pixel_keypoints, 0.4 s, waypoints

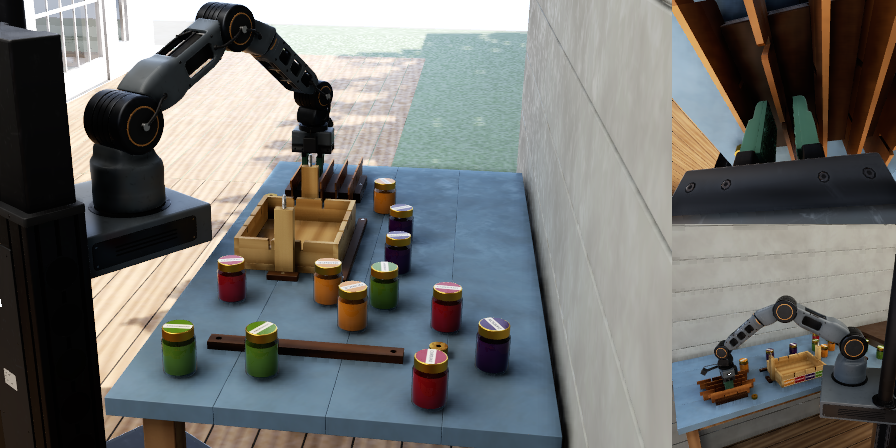R -56 -130 2221, -1 94 34, 99 6 -14, 20. Base. Camera 1492, 1 -94 -34

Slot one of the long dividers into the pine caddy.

R476352501472423501480424502 B500500500
